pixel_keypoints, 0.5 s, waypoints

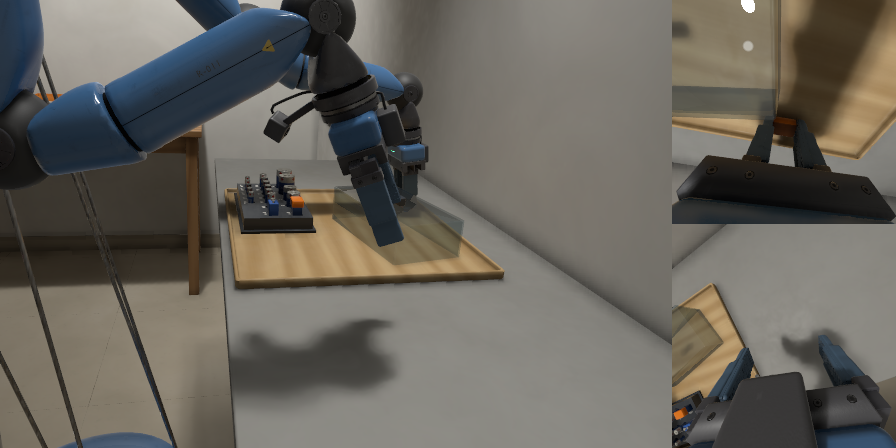R 59 -13 620, 35 86 38, -8 43 -90, 94. L 148 -51 1139, 7 93 36, -27 -33 91, 30. Base. Camera 1121, 7 -94 -32

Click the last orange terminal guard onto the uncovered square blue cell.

R515335500 L562336466562422456566426479 B500500500
